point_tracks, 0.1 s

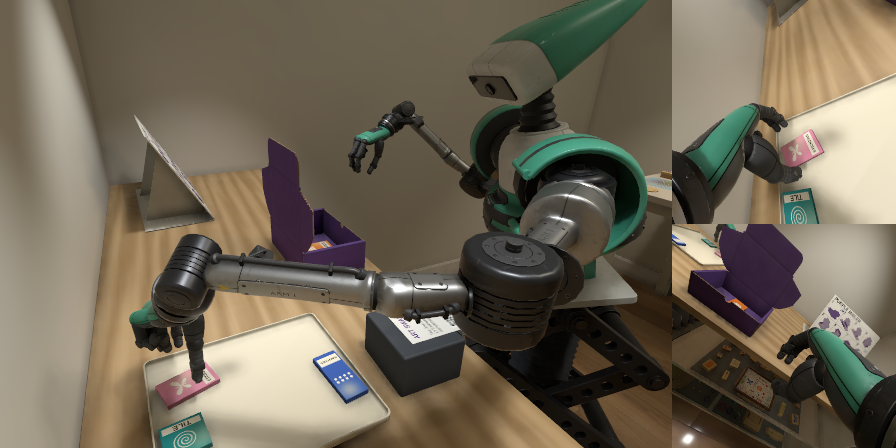R 83 -166 1222, -23 95 22, -82 -7 -57, 33, tips 15 23 124, 24 71 126, 6 71 125, -9 40 66, -22 39 60. L -222 193 592, -3 92 39, 67 31 -67, 69, tips 15 -5 125, 24 -88 125, 6 -89 125, -10 -40 66, -21 -40 59. Base. Camera 475, 1 -92 -39
0: (372.8, 128.1, 1.196)
1: (369.4, 169.2, 1.237)
2: (355.7, 166.6, 1.207)
3: (0.015, 0.023, 0.124)
4: (0.024, 0.071, 0.126)
5: (0.006, 0.071, 0.125)
6: (-0.009, 0.040, 0.066)
7: (-0.022, 0.039, 0.060)
10: (172.5, 285.0, 0.545)
11: (196.6, 372.6, 0.563)
12: (170.8, 340.4, 0.622)
13: (0.015, -0.005, 0.125)
14: (0.024, -0.088, 0.125)
15: (0.006, -0.089, 0.125)
16: (-0.010, -0.040, 0.066)
17: (-0.021, -0.040, 0.059)
base: (0.000, 0.000, 0.000)

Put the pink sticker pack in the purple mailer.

0: (372.7, 128.1, 1.196)
1: (369.3, 169.2, 1.237)
2: (355.7, 166.7, 1.208)
7: (-0.021, 0.039, 0.060)
10: (176.4, 300.2, 0.556)
11: (198.5, 383.8, 0.576)
12: (175.5, 354.3, 0.630)
13: (0.015, -0.009, 0.125)
14: (0.024, -0.085, 0.125)
15: (0.006, -0.086, 0.125)
